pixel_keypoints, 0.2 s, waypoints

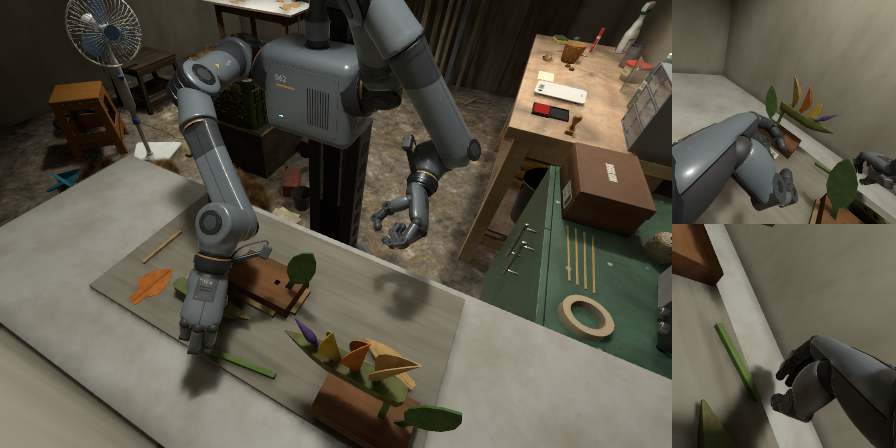R -247 213 632, -32 75 58, 3 62 -78, 20, tips 17 29 123, 25 65 125, 6 65 124, -13 40 66. L 87 26 668, -82 56 13, -38 -68 63, 14, tips 17 -25 108, 26 -67 109, 6 -44 75, -13 -40 66. Base. Camera 691, 4 -70 -71

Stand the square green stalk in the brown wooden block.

R367618488376657504367686506t500500500i500500500m500500500r500500500 L592467500537507503547529497t500500500i500500500m500500500r500500500 B500500500
